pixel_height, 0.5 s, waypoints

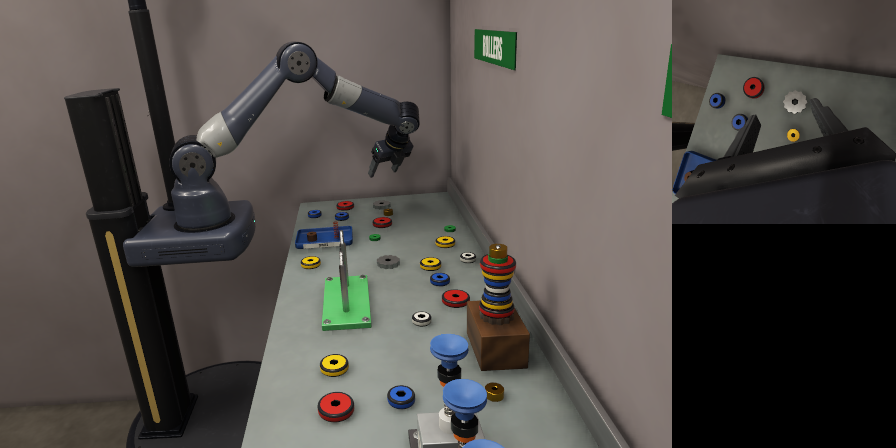R 109 444 1582, -28 79 54, 89 1 46, 74. Base. Camera 580, -3 36 93, 100 9 0

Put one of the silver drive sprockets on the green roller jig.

R380187062504494502500 B500500500
